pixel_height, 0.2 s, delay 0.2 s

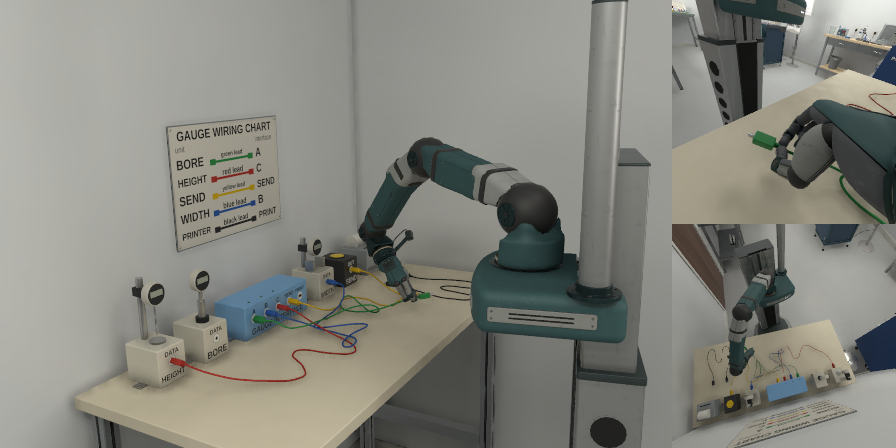R 195 589 1669, 52 85 -7, -13 0 -99, 0, tips 17 36 106, 20 50 108, 7 44 66. Base. Camera 626, -1 22 98, 100 3 0

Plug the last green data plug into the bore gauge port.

R415298045500500500500t501510495i502490494m500501496 B500500500
